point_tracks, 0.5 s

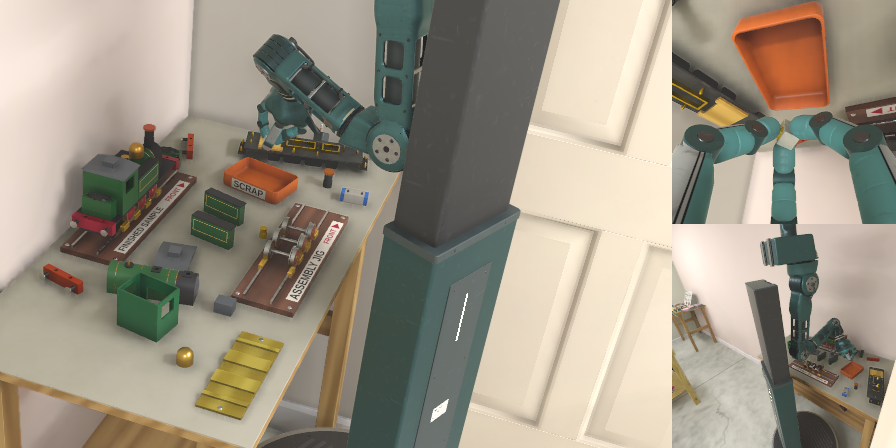R -126 -167 1941, -38 51 77, -91 -5 -41, 11, tips 0 -13 151, 13 7 152, -12 7 152. Base. Camera 1013, 12 -84 -52
0: (291.3, 99.8, 1.849)
1: (277.6, 137.9, 1.948)
2: (262.6, 136.5, 1.935)
3: (0.000, -0.013, 0.151)
4: (0.013, 0.007, 0.152)
5: (-0.012, 0.007, 0.152)
base: (0.000, 0.000, 0.000)

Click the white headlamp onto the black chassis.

0: (332.0, 74.9, 1.925)
1: (328.5, 118.7, 2.020)
2: (318.7, 117.9, 2.017)
3: (0.000, -0.003, 0.146)
4: (-0.002, -0.001, 0.143)
5: (0.003, -0.001, 0.143)
